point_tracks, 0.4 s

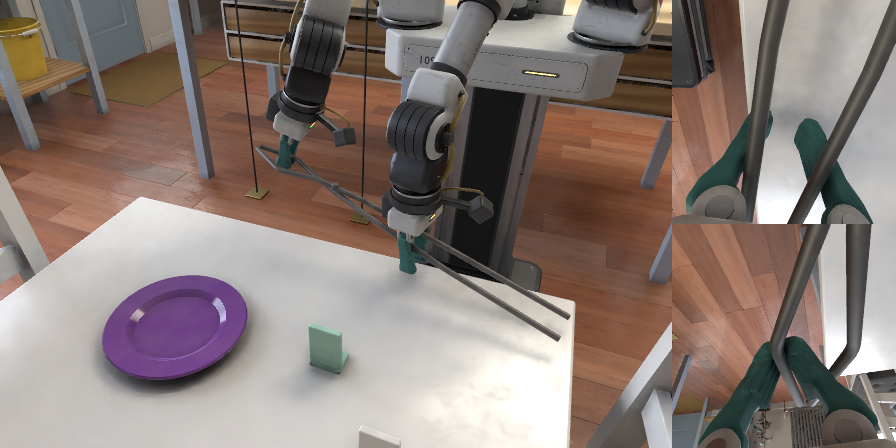R -79 -105 822, -28 69 67, -34 58 -74, 0. L 111 48 737, 5 83 56, -58 48 -66, 18. Camera 1227, -1 -82 -58
0: (303.6, 92.2, 0.742)
1: (288.1, 154.1, 0.830)
2: (282.9, 160.1, 0.815)
10: (416.0, 182.9, 0.670)
11: (406.2, 263.5, 0.724)
12: (419.1, 249.6, 0.749)

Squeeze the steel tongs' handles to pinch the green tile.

0: (303.2, 92.5, 0.744)
1: (288.3, 154.7, 0.831)
2: (283.0, 160.7, 0.816)
10: (415.6, 179.8, 0.669)
11: (406.9, 261.3, 0.722)
12: (419.7, 247.6, 0.747)
